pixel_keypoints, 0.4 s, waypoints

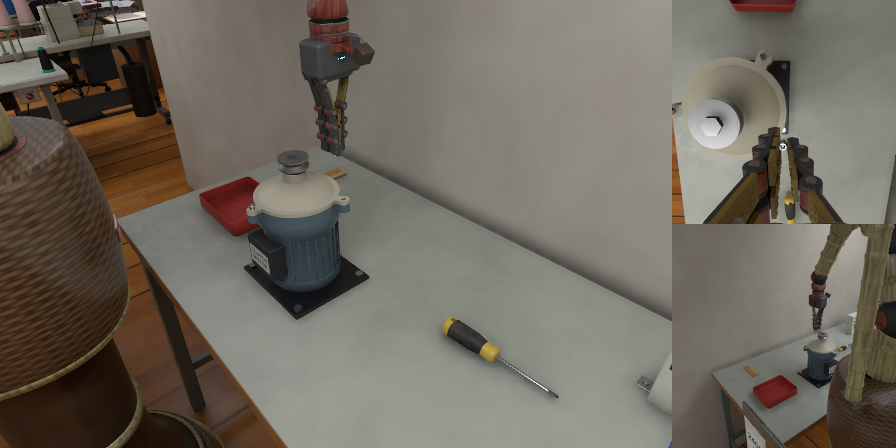R -2 -148 845, 5 83 55, 75 -40 54, 7. Base. Camera 623, -5 -83 -55

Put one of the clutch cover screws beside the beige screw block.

R482247632480339629491337616 B500500500
